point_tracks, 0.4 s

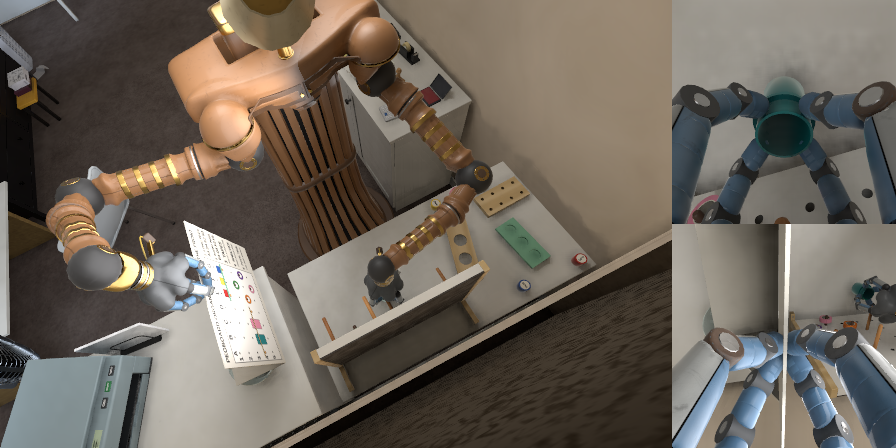R -335 162 868, 35 29 89, 89 18 -41, 3, tips 0 -11 178, 12 0 178, 0 12 178, -11 -1 178. L 183 249 1271, 17 41 90, 65 -73 21, 44, tips 0 32 178, 31 0 179, 0 -32 179, -33 0 179. Base. Camera 2141, -17 -40 -90
0: (165.6, 279.7, 0.761)
1: (199.7, 285.4, 0.873)
2: (206.3, 287.7, 0.863)
3: (0.000, -0.011, 0.178)
4: (0.012, 0.000, 0.178)
5: (0.000, 0.012, 0.178)
6: (-0.011, -0.001, 0.178)
10: (382.6, 281.8, 1.163)
11: (389.4, 283.3, 1.277)
12: (378.7, 296.6, 1.264)
13: (0.000, 0.032, 0.178)
14: (0.031, 0.000, 0.179)
15: (0.000, -0.032, 0.179)
16: (-0.033, 0.000, 0.179)
base: (0.000, 0.000, 0.000)

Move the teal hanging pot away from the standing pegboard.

0: (165.4, 279.3, 0.760)
1: (199.9, 285.3, 0.871)
2: (205.7, 287.3, 0.863)
3: (0.001, 0.005, 0.168)
4: (-0.008, -0.011, 0.165)
5: (-0.010, -0.006, 0.166)
6: (0.011, 0.005, 0.164)
10: (372.4, 261.4, 1.205)
11: (378.8, 265.8, 1.318)
12: (370.8, 275.7, 1.308)
13: (0.000, 0.026, 0.176)
14: (0.022, 0.000, 0.175)
15: (0.000, -0.024, 0.175)
16: (-0.024, 0.000, 0.175)
